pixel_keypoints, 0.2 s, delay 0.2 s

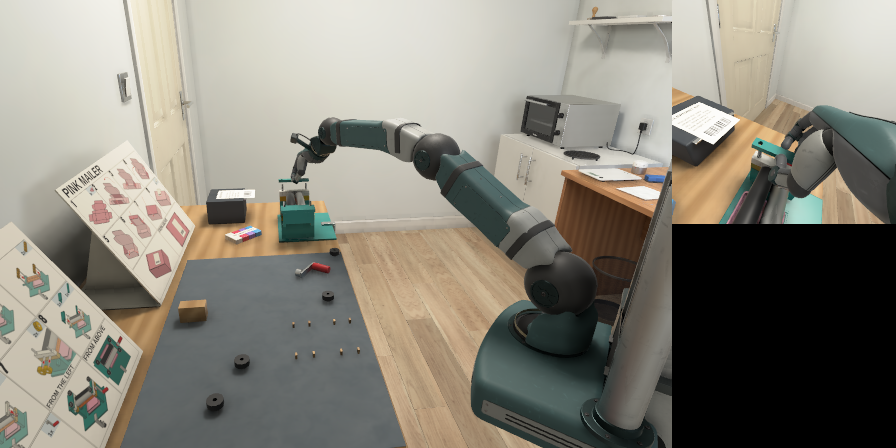R -134 -128 1336, -46 83 30, -13 -40 91, 4, tips 18 32 106, 19 58 107, 6 45 65. Base. Camera 527, 1 -92 -39

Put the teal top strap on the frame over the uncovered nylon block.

R474388501456439504456438498t500501499i500497499m500500500 B500500500
